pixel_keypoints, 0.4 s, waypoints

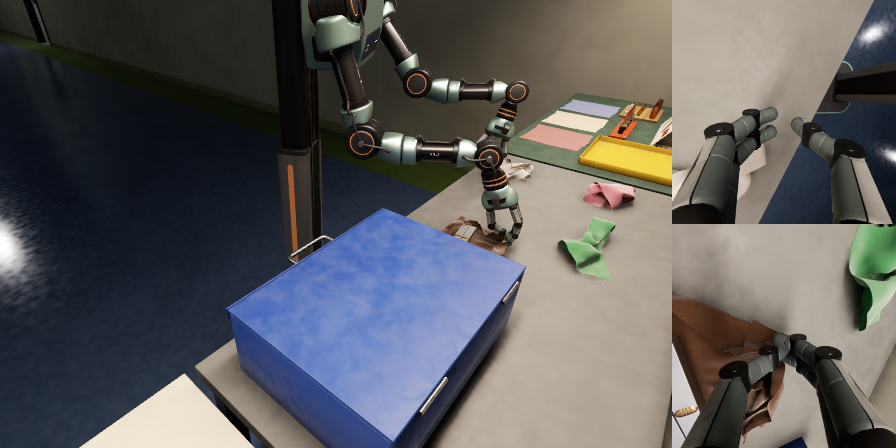R 469 32 1068, 36 88 31, 79 -11 -60, 0, tips 0 -3 145, 12 -4 145, -12 3 147. L 516 -216 1356, -29 89 35, -93 -35 10, 15, tips 0 16 146, 12 -15 147, -12 -16 147. Base. Camera 1458, 0 -84 -54

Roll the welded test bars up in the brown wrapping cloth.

R661459510668519506675519505t500529479i500480487m500475485 L663354500642402500654409500t500500500i500500500m500500500
